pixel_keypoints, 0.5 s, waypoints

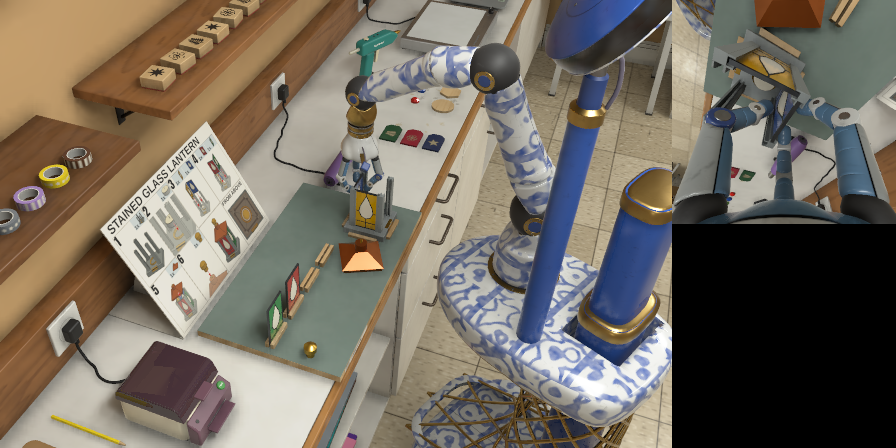R 53 -97 1786, -2 75 66, -91 -28 30, 31, tips 0 -23 147, 20 12 146, -20 12 147. Base. Camera 1230, 0 -76 -65

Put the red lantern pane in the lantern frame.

R518363470528431471504421473t500500500i500500500m500500500 B500500500
